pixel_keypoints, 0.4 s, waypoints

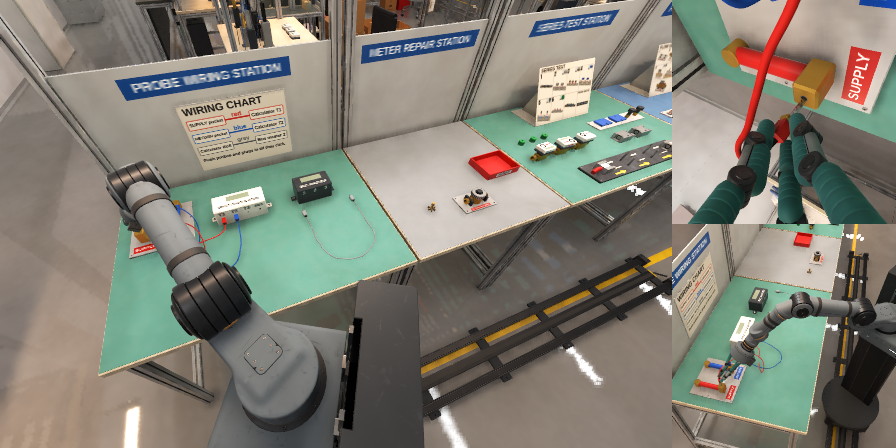R -717 -8 976, -66 24 71, 64 68 36, 18. Base. Camera 862, 0 -64 -76

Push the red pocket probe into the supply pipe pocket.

R305485512296495513303503509 B500500500
